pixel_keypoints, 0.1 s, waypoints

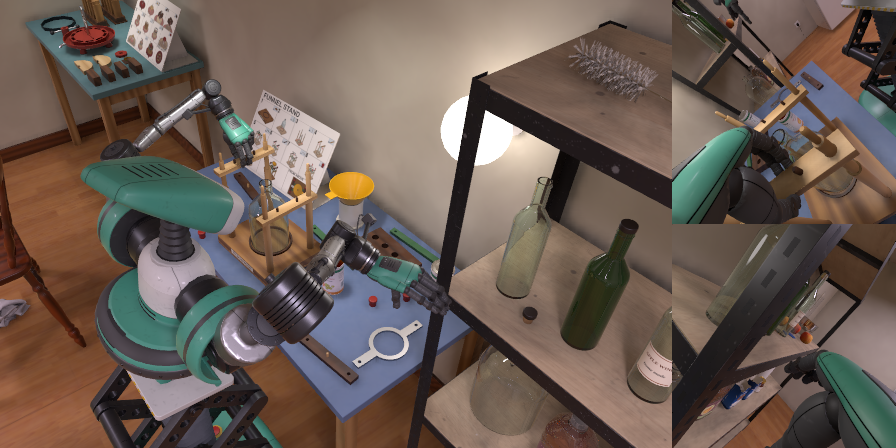R 177 165 1213, 43 79 43, 80 -12 -59, 96, tips 15 -12 123, 21 106 124, 4 106 125, -13 107 122, -28 104 102. L -290 -196 1760, 9 73 68, -66 -46 59, 27, tips 15 -27 124, 23 -69 125, 7 -69 125, -10 -42 56, -22 -42 51. Base. Camera 2045, 1 -75 -66

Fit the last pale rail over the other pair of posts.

R561551501559617500608614501t500500500i500500500r500500500 L397366511402411508408418513t502485495i499508498m500507497r501501500l501501500 B500500500
